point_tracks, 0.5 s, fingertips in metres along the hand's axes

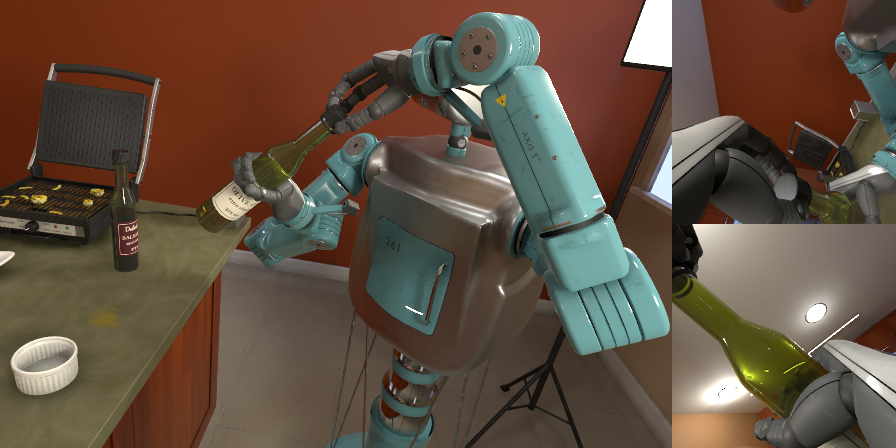R -133 -63 626, -34 14 -93, -51 -86 6, 0, tips 20 26 125, 20 43 108, 4 37 103. L 8 -147 601, -77 50 41, 11 73 -67, 24, tips 15 -26 124, 21 -64 126, 4 -66 125. Camera 580, 14 -91 -39
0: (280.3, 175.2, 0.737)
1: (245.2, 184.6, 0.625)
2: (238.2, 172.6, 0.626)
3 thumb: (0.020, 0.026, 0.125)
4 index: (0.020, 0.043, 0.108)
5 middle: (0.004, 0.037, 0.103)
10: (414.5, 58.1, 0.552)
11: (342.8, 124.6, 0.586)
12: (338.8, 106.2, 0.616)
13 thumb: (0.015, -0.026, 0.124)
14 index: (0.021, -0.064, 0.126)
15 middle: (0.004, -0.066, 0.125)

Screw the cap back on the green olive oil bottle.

0: (280.7, 174.5, 0.737)
1: (245.6, 184.2, 0.625)
2: (238.6, 172.2, 0.626)
3 thumb: (0.021, 0.050, 0.121)
4 index: (0.022, 0.029, 0.098)
5 middle: (0.003, 0.027, 0.087)
10: (414.6, 57.6, 0.552)
11: (347.2, 123.6, 0.603)
12: (335.0, 105.9, 0.601)
13 thumb: (0.019, -0.057, 0.113)
14 index: (0.020, -0.043, 0.118)
15 middle: (0.004, -0.054, 0.121)
